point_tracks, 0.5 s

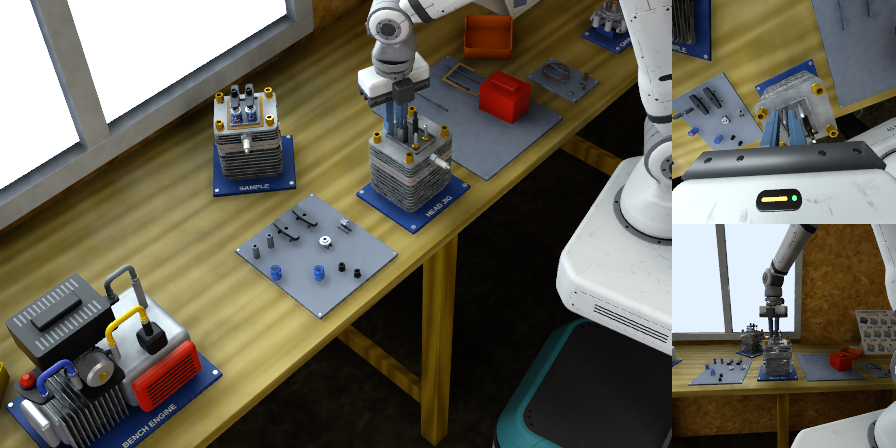R 102 -175 1625, 6 67 74, 91 -35 24, 12. Base. Camera 1247, -6 -67 -74
0: (392.7, 66.9, 1.536)
1: (385.6, 124.9, 1.621)
2: (402.0, 118.9, 1.629)
base: (0.000, 0.000, 0.000)

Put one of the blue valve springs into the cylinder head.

0: (377.8, 62.1, 1.481)
1: (367.3, 124.6, 1.563)
2: (391.9, 114.2, 1.576)
